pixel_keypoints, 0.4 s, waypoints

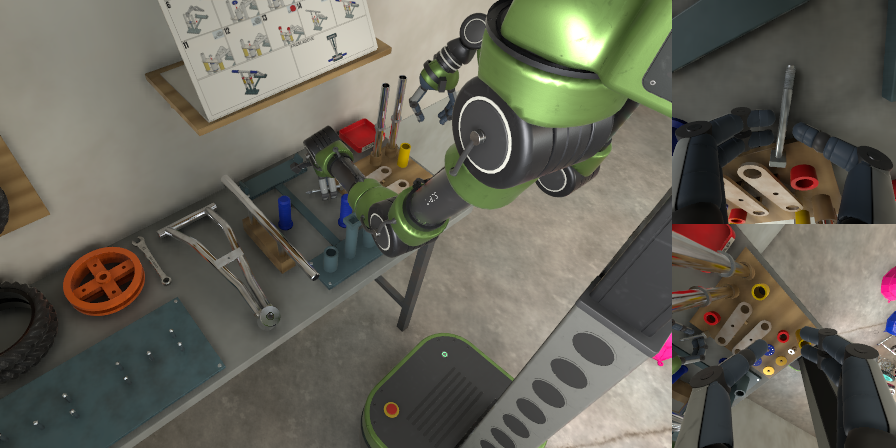R 241 -271 1215, 0 64 77, 100 -2 1, 36, tips 0 -27 145, 12 26 146, -12 26 147. L -25 -93 1332, 8 62 78, -21 -75 62, 17, tips 0 17 129, 12 -17 130, -12 -17 130. Base. Camera 960, 4 -64 -77

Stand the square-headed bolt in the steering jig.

R602276500t500500500i500499500m500500499 L486402500490439502492457498t500502501i500499500m500499500 B500500500
